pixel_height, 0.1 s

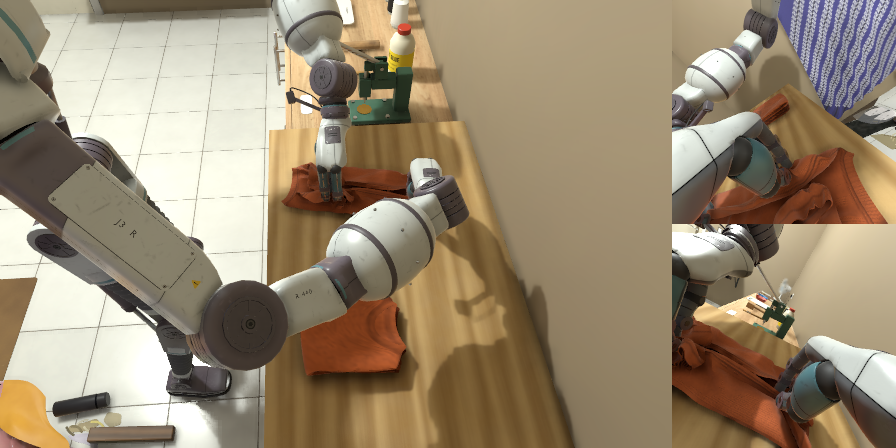R 184 886 752, -2 97 26, 14 -26 96, 0, tips 23 52 151, 32 68 154, 6 66 153. L -15 878 763, 2 99 -17, -6 17 98, 0, tips 21 -52 151, 30 -69 155, 6 -66 153. Base. Camera 922, 0 80 60, 100 0 0

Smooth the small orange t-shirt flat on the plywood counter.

R414199041500500500500t502524490i497482492m500493497 L327192052501501500500t504477490i499520491m501507497 B500500500
